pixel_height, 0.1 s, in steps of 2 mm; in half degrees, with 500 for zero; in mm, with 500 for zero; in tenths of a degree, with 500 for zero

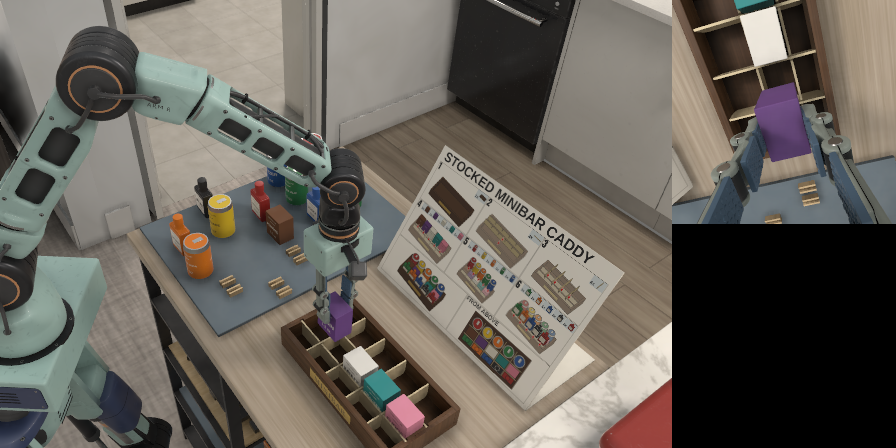R 18 881 765, -1 100 1, -81 0 -59, 36. Base. Camera 1909, 1 67 74, 100 -2 0

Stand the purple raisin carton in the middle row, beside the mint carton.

R340309515500500499491 B500500500
